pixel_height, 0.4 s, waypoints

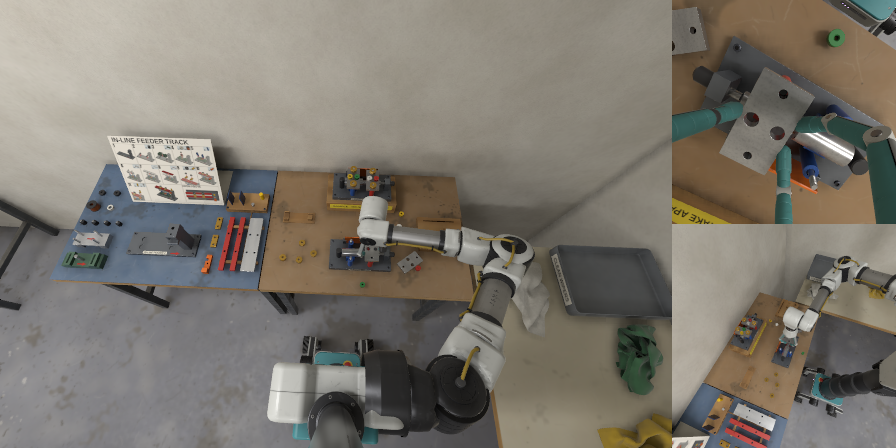R 112 1068 437, 1 100 0, -100 1 5, 45, tips 0 -51 200, 16 9 200, -16 9 200. Base. Camera 1173, 0 89 45, 100 0 0

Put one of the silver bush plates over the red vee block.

R366248103500500500485t500518498i493487496m507487496
